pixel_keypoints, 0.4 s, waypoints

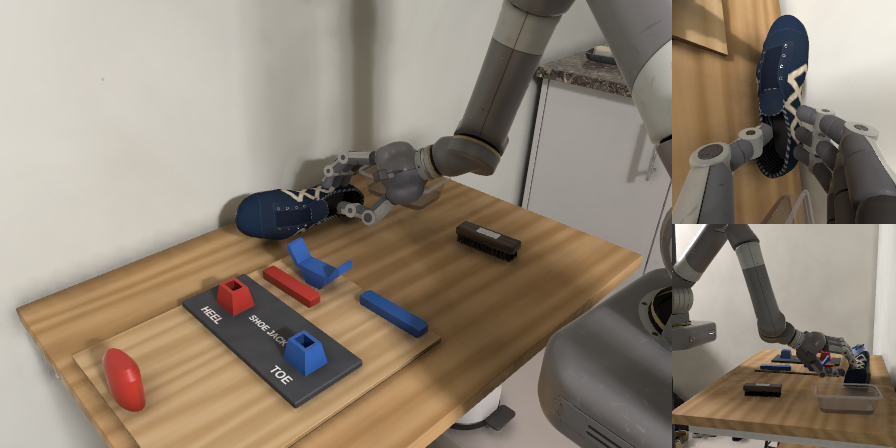R 14 -59 1144, -79 25 56, -26 -96 6, 29, tips 0 -27 176, 30 24 178, 0 25 178, -30 25 178. Base. Camera 588, -1 -87 -49

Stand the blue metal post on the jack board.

R561380411517452421512397443t500487500i500514500m500513500r500513500 B500500500
